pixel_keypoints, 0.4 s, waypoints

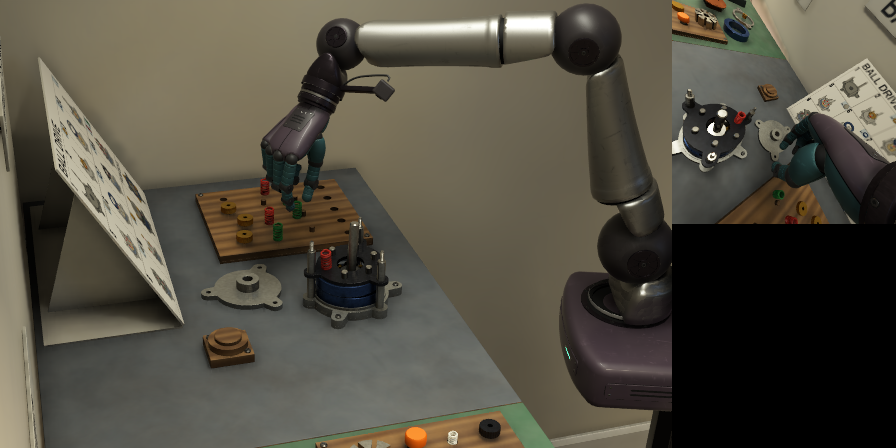R -56 -39 1601, -3 88 48, -63 36 -69, 11, tips 15 28 124, 15 66 126, 6 43 74, -10 40 66, -21 39 59. Base. Camera 844, 3 -88 -48

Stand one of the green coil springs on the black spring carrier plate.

R442362550452462547432470551t500499500i500500500m500500500r500500500l500500499 B500500500
